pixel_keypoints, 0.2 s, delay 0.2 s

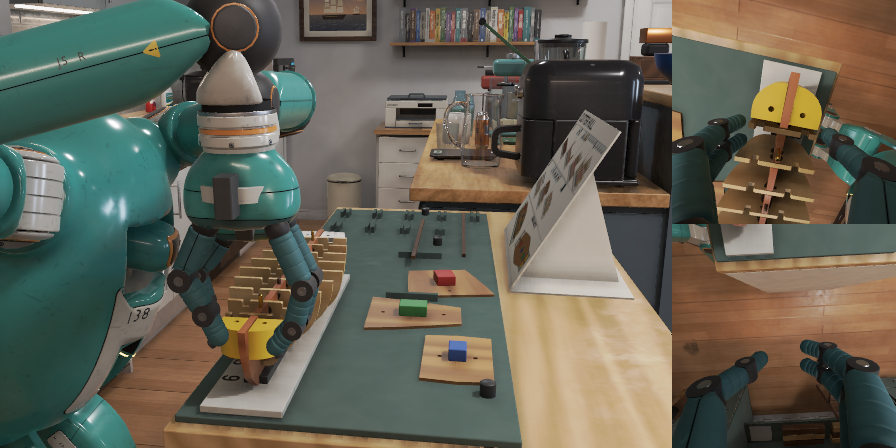R -70 85 592, 2 97 23, 99 2 -16, 34, tips 0 -26 145, 12 25 146, -12 25 147. L -91 100 828, 2 97 22, -100 2 2, 82, tips 0 50 146, 12 -49 147, -12 -49 147. Base. Camera 384, 0 -97 -23

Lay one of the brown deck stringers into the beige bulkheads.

R405438500382654499442658501t500500500i500501500m500500500 L412409486370570486466567486t500501500i500500500m500500500
